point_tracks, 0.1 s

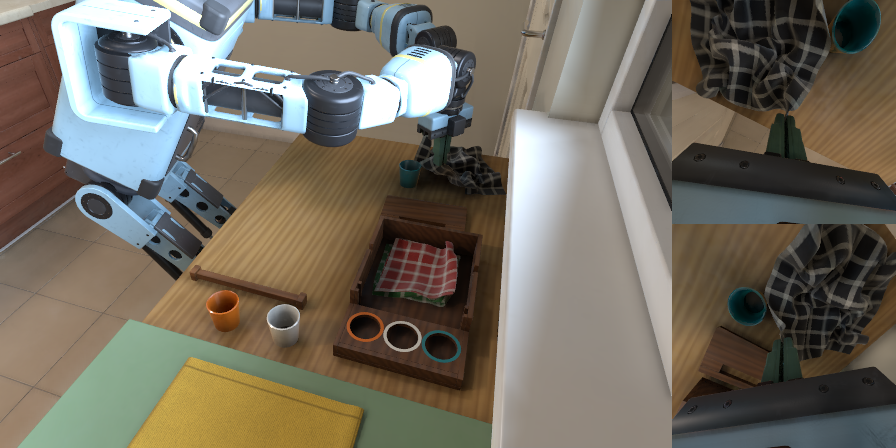R 234 -146 1021, 3 78 62, 86 -34 38, 2. L 229 -237 1142, 3 79 61, -100 1 4, 2. Base. Camera 605, 0 -78 -62
0: (445.5, 107.8, 0.946)
1: (435.3, 159.3, 1.017)
2: (443.0, 156.5, 1.025)
10: (430.7, 81.7, 1.068)
11: (421.7, 128.7, 1.142)
12: (430.6, 128.5, 1.141)
base: (0.000, 0.000, 0.000)

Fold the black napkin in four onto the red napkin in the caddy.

0: (447.2, 97.1, 0.924)
1: (436.8, 150.3, 0.996)
2: (446.3, 147.6, 1.003)
10: (434.4, 70.1, 1.054)
11: (426.0, 118.5, 1.128)
12: (435.1, 118.2, 1.126)
